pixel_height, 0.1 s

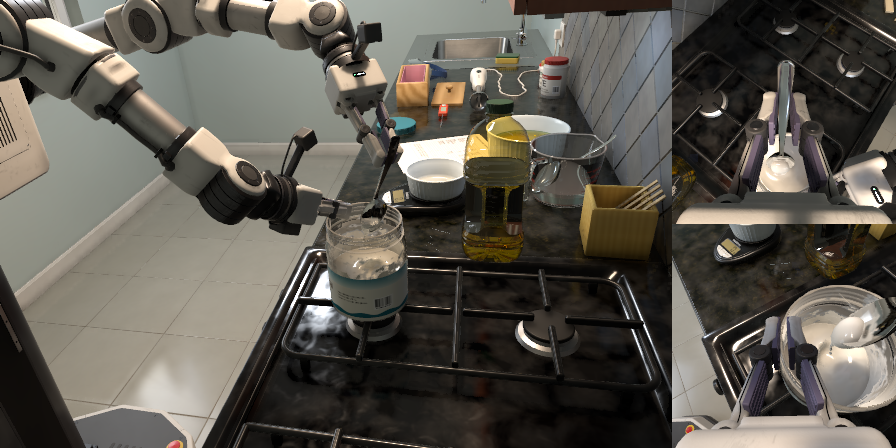R -29 387 749, 59 50 63, 73 0 -69, 5. L 43 260 658, 30 62 -73, -93 0 -38, 12. Camera 567, -4 48 87, 100 9 0

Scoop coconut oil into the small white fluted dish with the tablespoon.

R339209179499500500495 L384132333499500499488
